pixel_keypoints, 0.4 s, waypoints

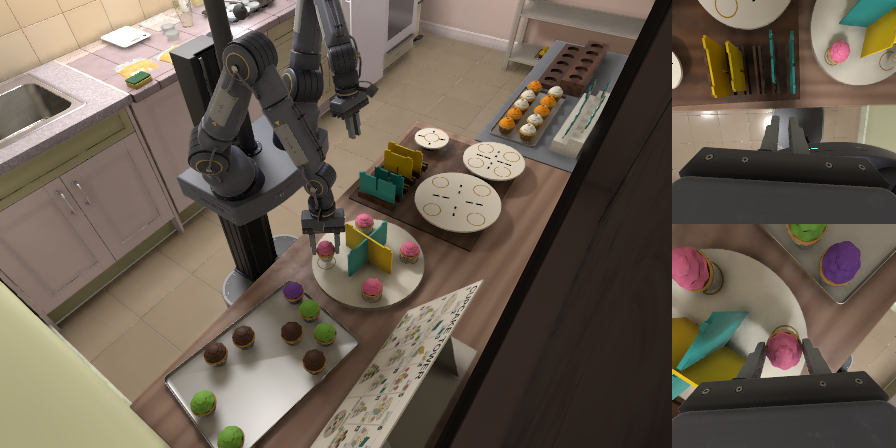R -28 69 1186, 5 79 61, -100 5 1, 52. L 56 -274 1295, 17 76 63, -68 56 -48, 13. Base. Camera 988, -4 -68 -73

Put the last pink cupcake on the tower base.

R486490509501541509478543509 L511307500514367500521359500 B500500500
